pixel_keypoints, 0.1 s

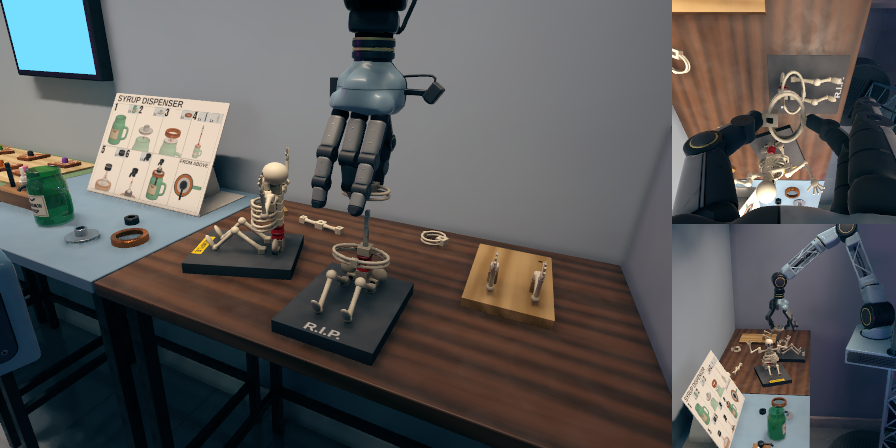R 48 -66 627, -2 92 38, -47 33 -82, 55, tips 0 -40 175, 30 102 174, 0 39 178, -30 94 176. Camera 380, 3 -92 -38

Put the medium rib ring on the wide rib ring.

R532326505536436495521451514t500524493i500506496m500464489r500500500
